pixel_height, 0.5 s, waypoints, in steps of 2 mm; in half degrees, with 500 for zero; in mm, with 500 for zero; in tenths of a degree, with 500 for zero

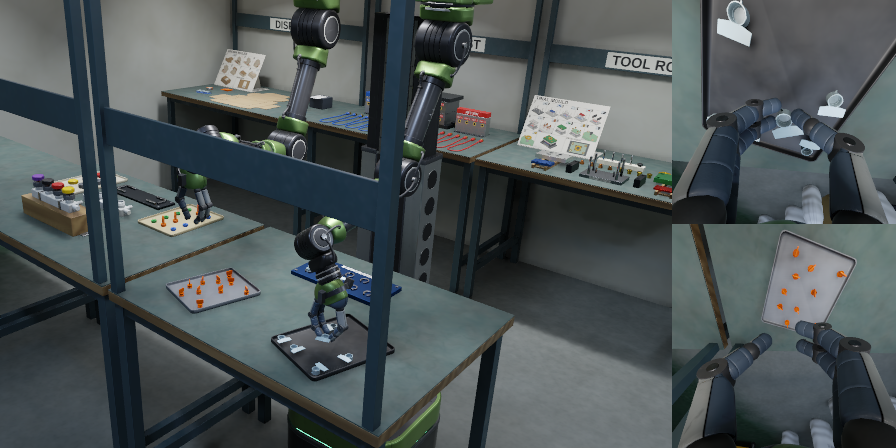R -375 678 1718, 0 100 0, 85 0 -52, 26, tips 0 -22 145, 12 21 147, -12 21 147. L 14 850 1400, -5 100 5, 75 7 -66, 12, tips 0 16 145, 12 -11 146, -12 -15 147. Base. Camera 1727, 2 37 93, 100 -4 0

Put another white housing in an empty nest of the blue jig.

R193215524500500500501t500500500i500500500m500500500 L329296447496389526488t500497499i500501499m500506498 B500500500
